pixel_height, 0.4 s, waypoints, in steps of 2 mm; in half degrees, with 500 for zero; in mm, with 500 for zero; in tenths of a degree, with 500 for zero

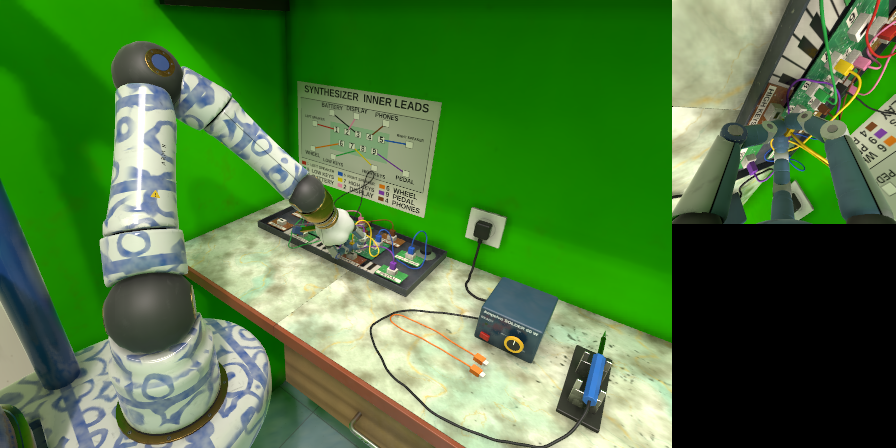R 49 493 805, 40 77 50, 48 -64 60, 4, tips 0 -5 142, 12 2 145, -12 3 144. Base. Camera 1427, 1 47 88, 100 -3 0

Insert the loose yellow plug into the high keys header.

R349246466499500501496t500504498i481497489m519497490 B500500500
